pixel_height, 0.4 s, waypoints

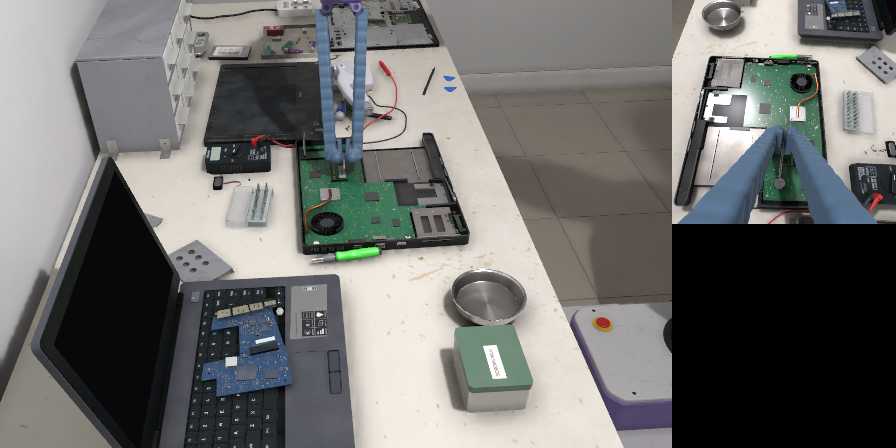R 2 687 1086, 0 90 -44, -100 1 1, 2. Camera 748, -1 62 78, 100 2 0

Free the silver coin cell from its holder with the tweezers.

R343152058507499499498
